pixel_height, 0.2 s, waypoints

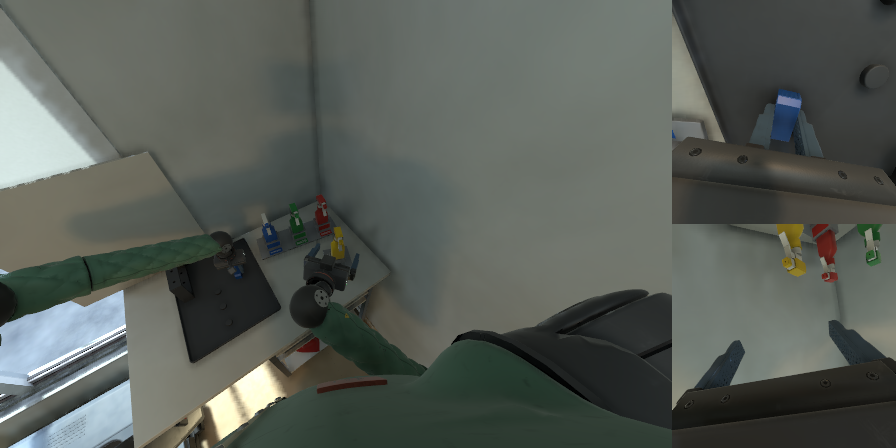R 4 553 372, 28 36 89, -95 0 30, 110. L -427 878 495, 0 100 0, -96 0 -29, 25. Base. Camera 901, 0 75 66, 100 0 0

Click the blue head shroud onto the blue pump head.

R336252349499501500500 L235266058500522500493 B500500500
